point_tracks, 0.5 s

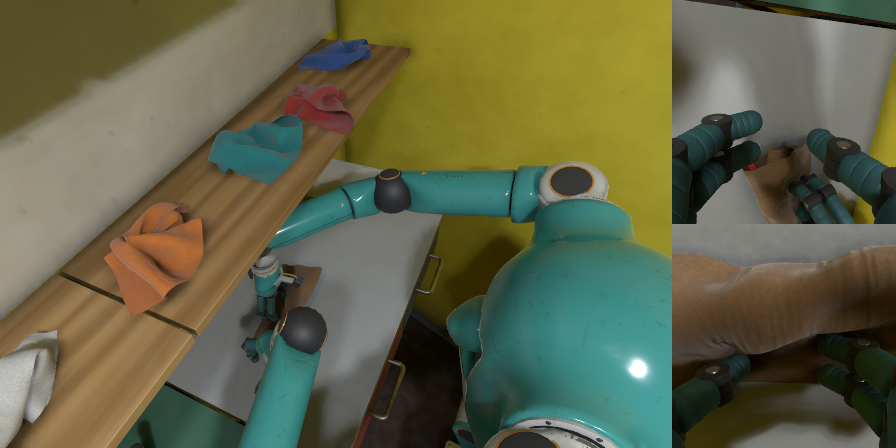R -142 195 976, 8 69 72, -25 71 -66, 44, tips 0 -32 145, 12 30 146, -12 30 147. L -137 274 783, -37 49 79, -83 -56 -5, 30, tips 0 24 145, 12 -22 146, -12 -23 146. Base. Camera 1659, -7 -70 -71
0: (266.9, 273.4, 0.890)
1: (281.2, 292.2, 0.997)
2: (272.1, 314.5, 0.955)
3: (0.000, -0.032, 0.145)
4: (0.012, 0.030, 0.146)
5: (-0.012, 0.030, 0.147)
10: (281.3, 348.3, 0.688)
11: (254.2, 356.2, 0.781)
12: (275.5, 369.9, 0.784)
13: (0.000, 0.024, 0.145)
14: (0.012, -0.022, 0.146)
15: (-0.012, -0.023, 0.146)
base: (0.000, 0.000, 0.000)

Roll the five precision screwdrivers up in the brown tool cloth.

0: (267.0, 273.8, 0.891)
1: (281.4, 292.1, 0.999)
2: (272.1, 315.0, 0.956)
4: (0.012, 0.032, 0.146)
5: (-0.012, 0.031, 0.147)
10: (281.1, 348.1, 0.688)
11: (254.0, 356.0, 0.782)
12: (275.5, 369.8, 0.784)
13: (0.000, 0.023, 0.146)
14: (0.012, -0.023, 0.146)
15: (-0.012, -0.024, 0.146)
